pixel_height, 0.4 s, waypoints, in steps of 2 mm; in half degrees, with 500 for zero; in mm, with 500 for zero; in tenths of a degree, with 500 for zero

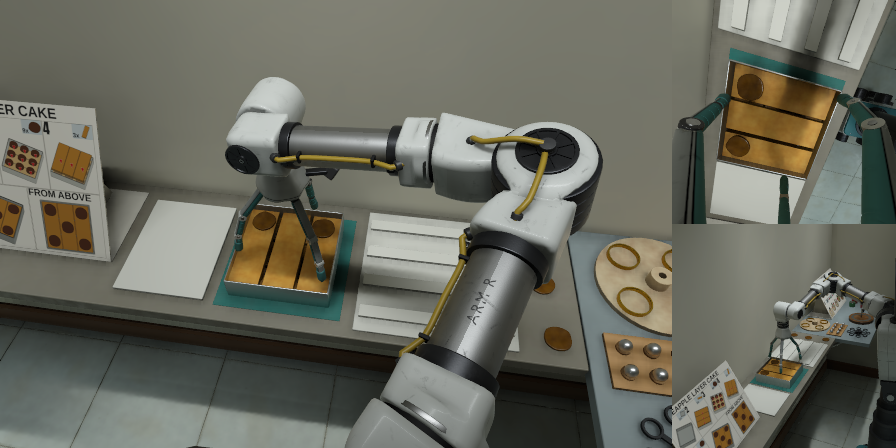R -95 725 566, 0 100 0, -41 0 -91, 175, tips 0 -96 200, 83 48 200, -83 48 200. Base. Camera 1610, -1 77 64, 100 2 0

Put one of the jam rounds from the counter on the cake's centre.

R314242442500509498484t500512500i491495500m510494500
